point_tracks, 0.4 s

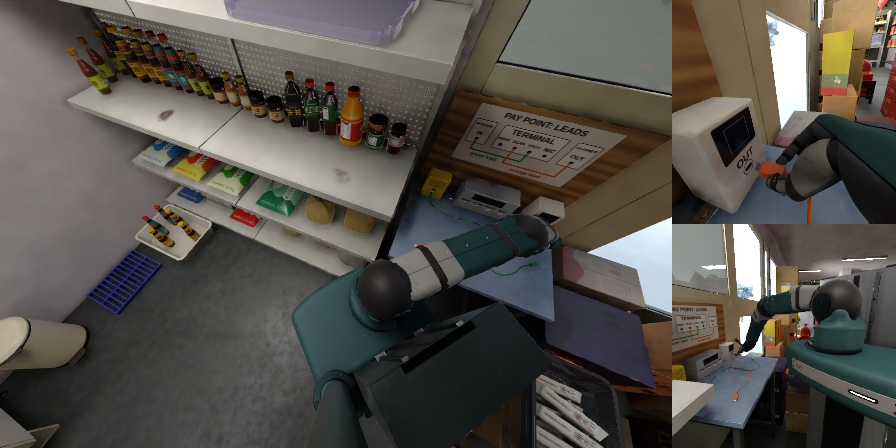R 836 42 928, 30 -23 93, 92 32 -22, 5, tips 15 33 124, 16 60 125, 7 45 62. Base. Camera 867, 0 -51 -86
0: (554.4, 242.0, 0.817)
1: (533.4, 232.2, 0.931)
2: (540.1, 234.2, 0.925)
3: (0.015, 0.033, 0.124)
4: (0.016, 0.060, 0.125)
5: (0.007, 0.045, 0.062)
base: (0.000, 0.000, 0.000)

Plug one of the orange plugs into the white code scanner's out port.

0: (557.7, 238.6, 0.814)
1: (534.7, 232.1, 0.931)
2: (540.2, 233.3, 0.926)
3: (0.016, 0.047, 0.120)
4: (0.018, 0.046, 0.120)
